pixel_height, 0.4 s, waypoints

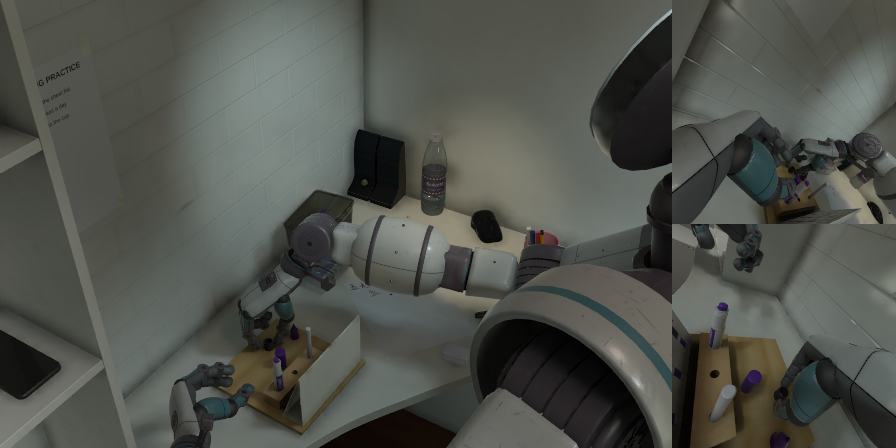R -170 1143 1171, 0 100 -1, -97 0 -25, 10, tips 21 38 153, 23 81 155, 8 55 92. L -205 1026 943, 60 32 73, 77 1 -64, 28, tips 21 -34 153, 34 -82 155, 9 -82 155. Base. Camera 1177, -2 59 81, 100 3 0

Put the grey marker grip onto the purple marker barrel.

R267339034501501499490t500507500i501494500m500500500 L233383151500500500501t500501500i500500500m500500500 B500500500
